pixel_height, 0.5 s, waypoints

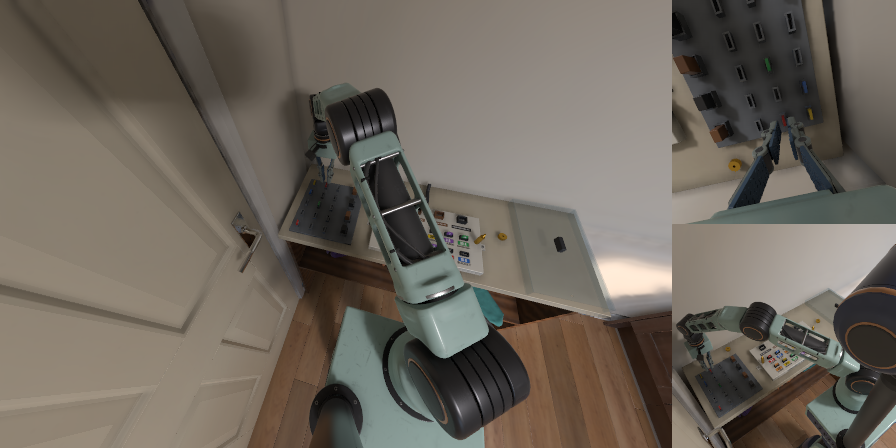R -38 635 620, 0 100 0, -97 0 26, 14. Base. Camera 701, 0 84 54, 100 0 0

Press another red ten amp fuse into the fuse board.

R325178057500500500500 B500500500
